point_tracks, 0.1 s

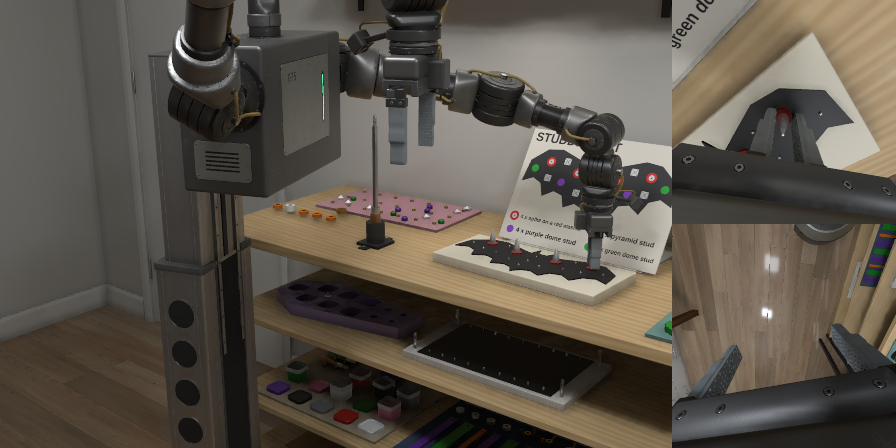R 102 -104 1113, 2 96 29, 38 -28 88, 110. L 568 83 1853, 2 96 29, -10 29 -95, 21. Base. Camera 679, -2 -96 -29
0: (412.6, 52.7, 1.078)
1: (396.4, 154.7, 1.056)
2: (426.0, 135.5, 1.170)
10: (596.3, 208.2, 1.819)
11: (594.3, 263.6, 1.834)
12: (590.8, 257.5, 1.873)
base: (0.000, 0.000, 0.000)

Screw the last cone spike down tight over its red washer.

0: (412.6, 52.8, 1.078)
1: (396.4, 154.8, 1.056)
2: (426.0, 135.6, 1.170)
10: (596.4, 208.6, 1.818)
11: (598.3, 263.7, 1.835)
12: (586.4, 258.0, 1.871)
